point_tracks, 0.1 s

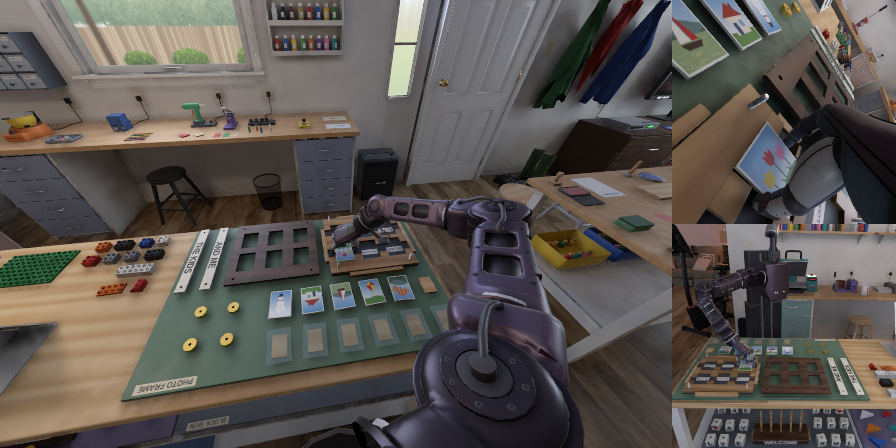R 25 87 713, -1 63 78, -99 10 -10, 36, tips 13 6 105, 12 72 105, 5 37 58, -8 34 51, -18 34 46. Base. Camera 566, 0 -76 -65
0: (344.7, 227.3, 0.619)
1: (351.5, 249.3, 0.716)
2: (334.2, 251.3, 0.710)
3: (0.013, 0.006, 0.105)
4: (0.012, 0.072, 0.105)
5: (0.005, 0.037, 0.058)
6: (-0.008, 0.034, 0.051)
7: (-0.018, 0.034, 0.046)
base: (0.000, 0.000, 0.000)

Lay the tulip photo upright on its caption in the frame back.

0: (344.7, 227.2, 0.619)
1: (352.2, 249.1, 0.716)
2: (333.5, 251.3, 0.710)
3: (0.013, 0.002, 0.105)
4: (0.012, 0.076, 0.105)
6: (-0.008, 0.035, 0.050)
